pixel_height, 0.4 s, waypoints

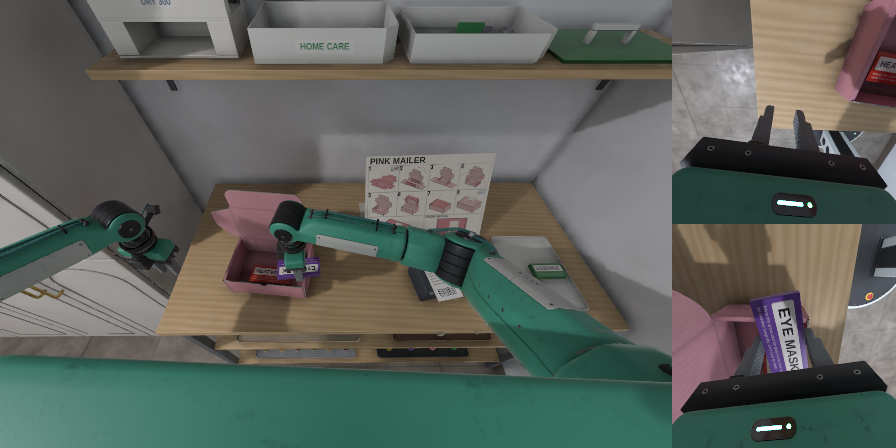R -103 652 350, 0 100 -1, 10 -1 -99, 54. L -453 632 333, 0 100 -1, 99 0 -12, 28. Base. Head 2 52. Camera 779, 0 79 61, 100 0 0

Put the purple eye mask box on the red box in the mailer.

R266263116501522500498 L169268147500500500500 B500500500 E500500
